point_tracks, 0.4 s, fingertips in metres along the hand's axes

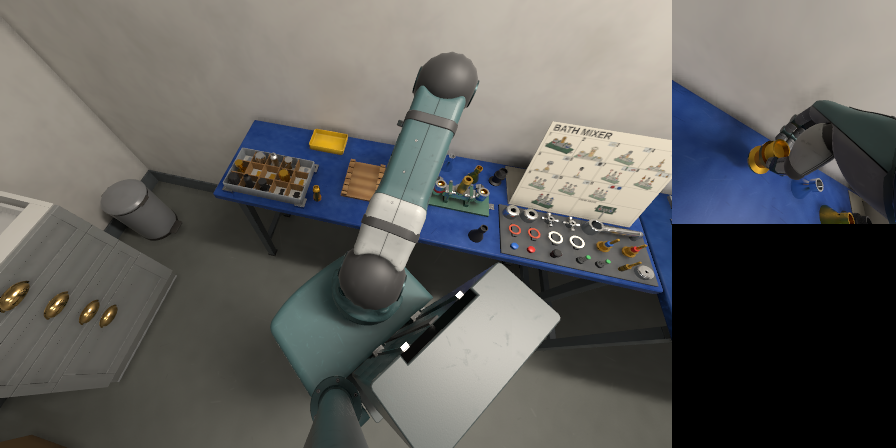R 314 -316 1006, 0 47 88, 40 -81 43, 24, tips 15 26 124, 21 66 125, 4 65 125. Base. Head -38 62. Camera 856, 0 -47 -88
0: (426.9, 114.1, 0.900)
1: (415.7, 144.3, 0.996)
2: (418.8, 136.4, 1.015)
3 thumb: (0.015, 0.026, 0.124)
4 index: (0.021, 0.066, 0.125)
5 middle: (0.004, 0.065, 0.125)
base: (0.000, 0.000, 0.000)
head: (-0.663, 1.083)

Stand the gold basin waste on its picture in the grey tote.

0: (403.8, 109.8, 0.869)
1: (395.6, 140.1, 0.968)
2: (397.1, 134.5, 0.981)
3 thumb: (0.016, 0.041, 0.120)
4 index: (0.020, 0.056, 0.122)
5 middle: (0.005, 0.059, 0.123)
head: (-0.665, 1.083)
